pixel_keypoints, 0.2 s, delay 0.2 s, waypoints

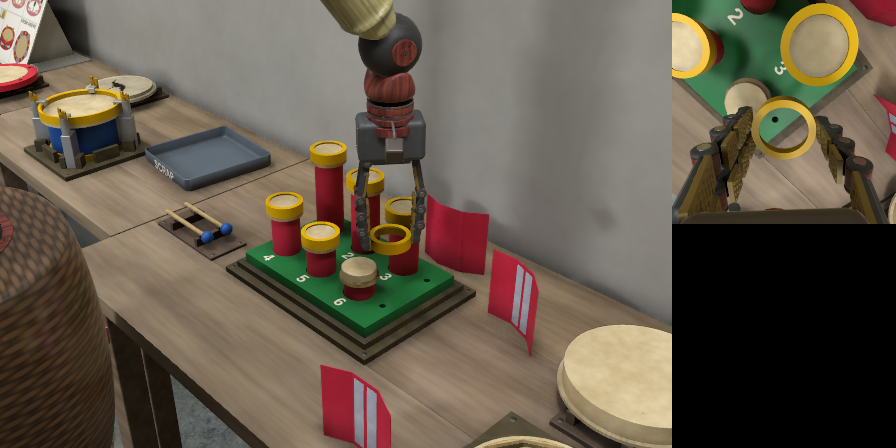R 80 9 1144, 4 87 49, 100 -6 3, 60. Base. Camera 732, -2 -87 -50

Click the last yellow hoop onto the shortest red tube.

R519426524497535522544532523 B501500500
